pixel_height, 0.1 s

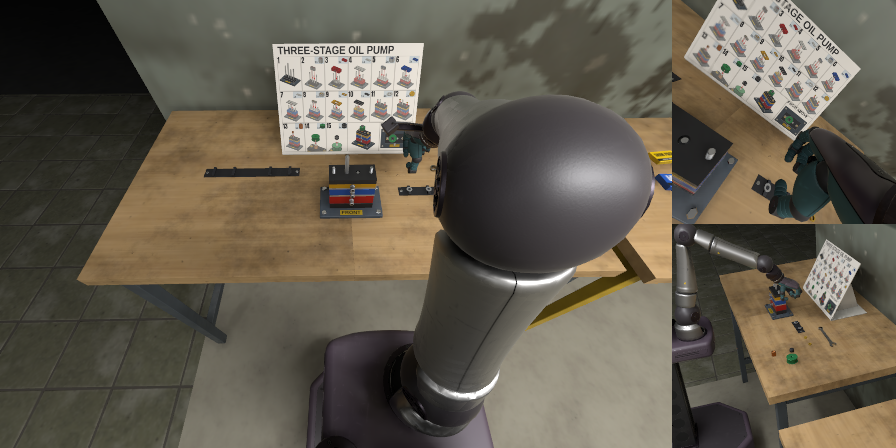R 182 477 525, -1 100 0, -3 0 100, 15, tips 17 26 107, 17 67 108, 6 44 74, -10 40 66, -22 39 60. Camera 594, 0 82 57, 100 0 0

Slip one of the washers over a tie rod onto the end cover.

R412176059501500499497t500500499i500497500m501500500r500501500l501500500
